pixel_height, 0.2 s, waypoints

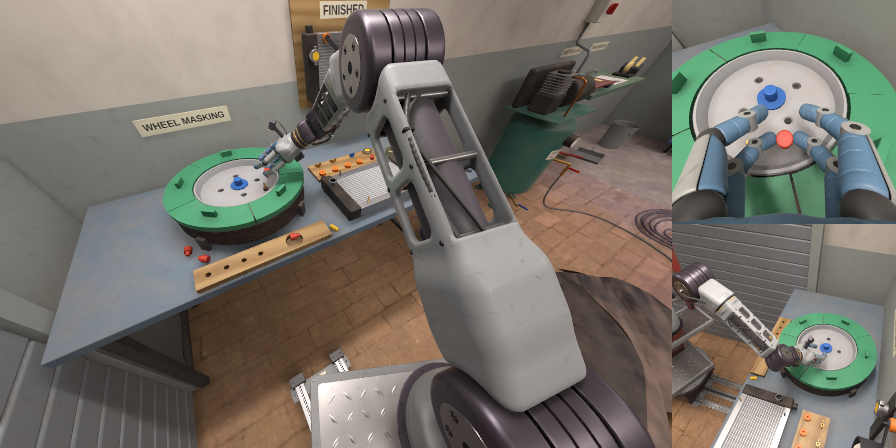R -242 406 664, -81 58 1, 2 1 100, 34, tips 18 -25 147, 18 25 147, -18 18 148, -18 -17 147. Base. Camera 551, 0 72 69, 100 0 0

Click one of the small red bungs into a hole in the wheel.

R262165140501508499499t500499500i500500500m500496499r500504499 B500500500
